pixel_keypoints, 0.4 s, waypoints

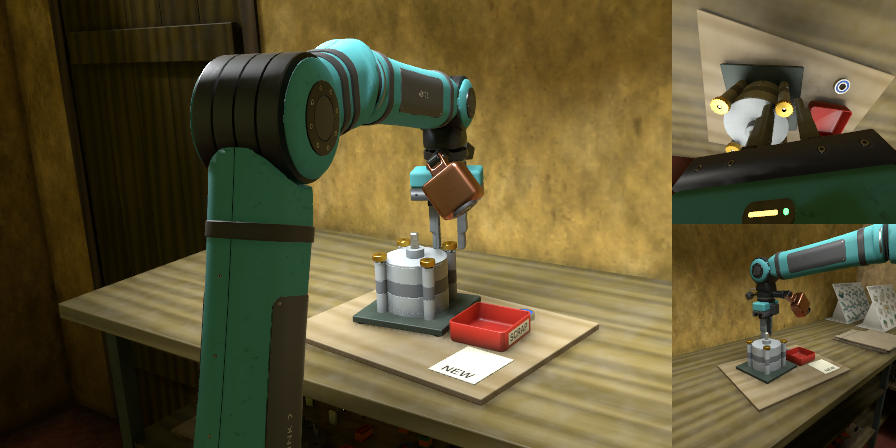R 185 27 1304, 8 96 26, 96 0 -29, 29. Camera 509, -7 -96 -26

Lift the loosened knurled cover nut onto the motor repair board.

R609416500606524495618523504
